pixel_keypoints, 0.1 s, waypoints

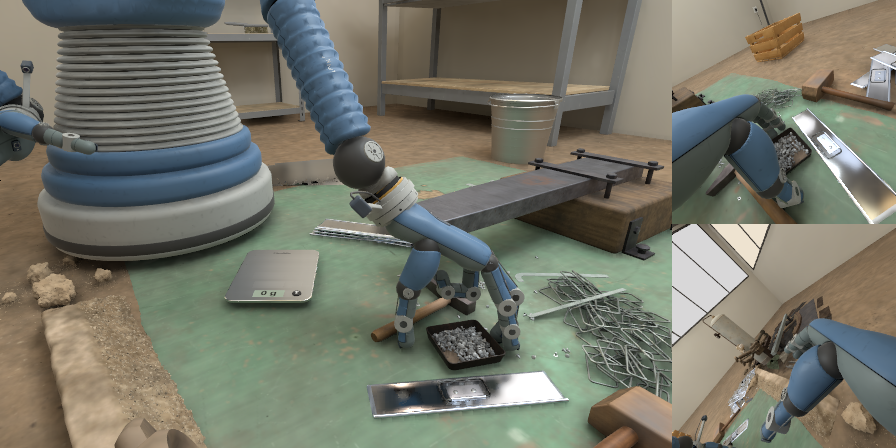R -531 -115 739, 88 37 -30, -44 39 -81, 154, tips 26 -17 196, 37 167 199, 7 168 200, -22 168 194. L 190 176 671, 5 98 19, -100 4 6, 130, tips 27 1 198, 41 -161 200, 11 -150 199, -18 -64 107. Camera 450, -2 -92 -38

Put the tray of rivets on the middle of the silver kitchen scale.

R160371501247384501149423501 L614555500572662499655661501t500487500i500500500m500513500r500500500
